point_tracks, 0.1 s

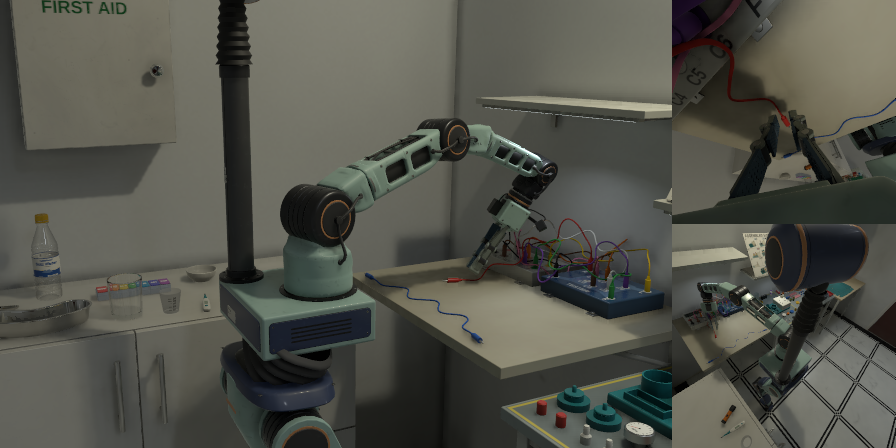R 354 100 1780, -51 84 20, 1 24 -97, 20. Base. Camera 555, 0 -97 -23
0: (501.6, 222.8, 1.756)
1: (473.4, 260.2, 1.799)
2: (476.7, 264.8, 1.760)
base: (0.000, 0.000, 0.000)

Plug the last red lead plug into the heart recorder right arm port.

0: (502.5, 225.1, 1.758)
1: (472.7, 261.3, 1.801)
2: (475.8, 265.9, 1.761)
